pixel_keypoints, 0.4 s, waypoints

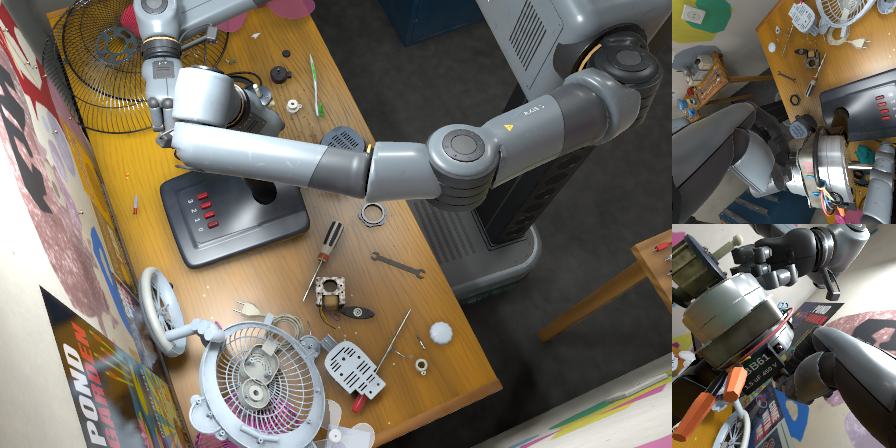R -264 -142 1131, 0 88 47, 20 47 -86, 0, tips 16 44 122, 24 51 125, 6 48 123, -14 43 56. L -144 -173 1088, -19 -40 90, -73 -56 -40, 0, tips 17 -40 107, 24 -51 109, 6 -44 69, -13 -41 61. Base. Camera 1384, 4 -38 -93

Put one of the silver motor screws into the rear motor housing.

R337269500345371500345376500t505526486i498482492m500490494r500500500 L415368499404331499416345500t502493497i500508495m500500497r500500497 B500500500
